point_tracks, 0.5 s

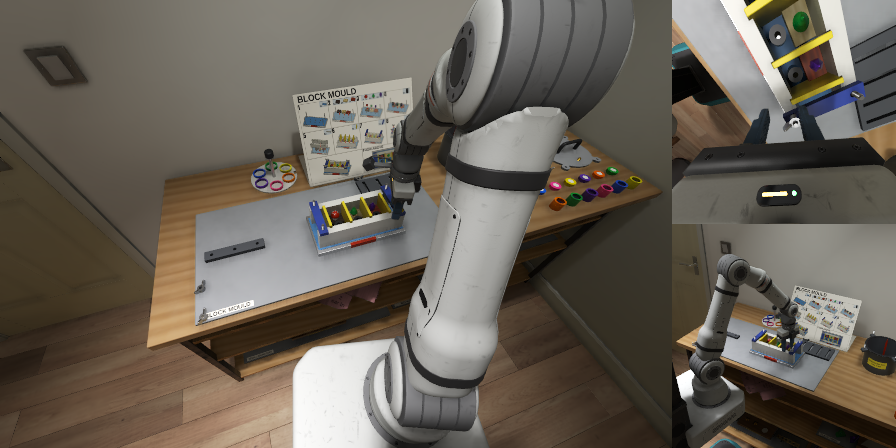R 165 -44 753, 0 63 78, 7 -77 63, 42. Base. Camera 678, 0 -63 -77
0: (402.3, 174.1, 0.660)
1: (395.0, 215.8, 0.734)
2: (393.4, 199.4, 0.773)
base: (0.000, 0.000, 0.000)

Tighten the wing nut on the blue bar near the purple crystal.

0: (409.5, 172.4, 0.670)
1: (401.4, 213.6, 0.744)
2: (399.5, 197.5, 0.782)
